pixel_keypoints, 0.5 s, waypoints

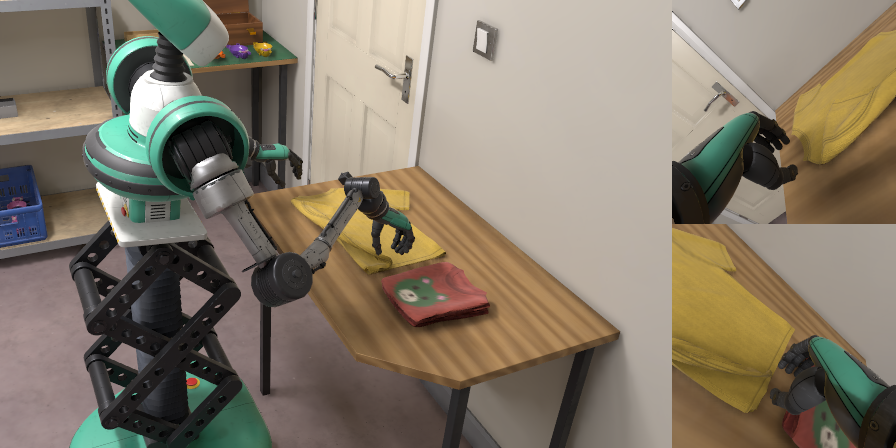R 127 59 1817, -7 86 50, 86 -20 47, 33, tips 15 23 124, 21 70 125, 4 70 125, -13 71 121, -27 72 110. L -133 -130 2114, 34 70 62, -88 47 -5, 33, tips 15 -23 125, 21 -71 125, 4 -70 125, -12 -71 122, -28 -73 109. Base. Camera 1799, 5 -86 -51

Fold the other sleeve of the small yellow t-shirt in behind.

R581440501567506503586500501t500500500i500500500r500500500l500500500 L475349504469407498483405500t500499500i500500500m501499500r500500500l500500500
